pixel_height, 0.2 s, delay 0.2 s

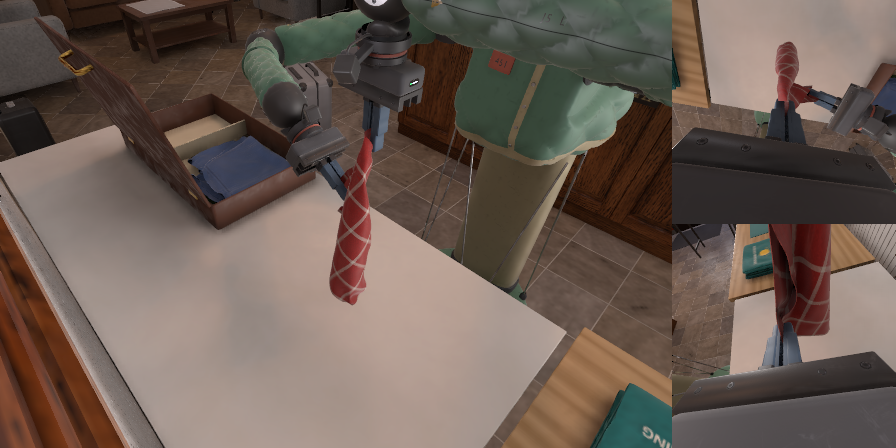R 26 465 606, 57 51 -64, -74 -1 -67, 2. L 60 311 529, -1 100 0, -68 -1 73, 2. Base. Camera 736, 1 67 74, 100 -1 0

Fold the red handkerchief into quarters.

R333182282514499512498 L374148417500531500501 B500500500
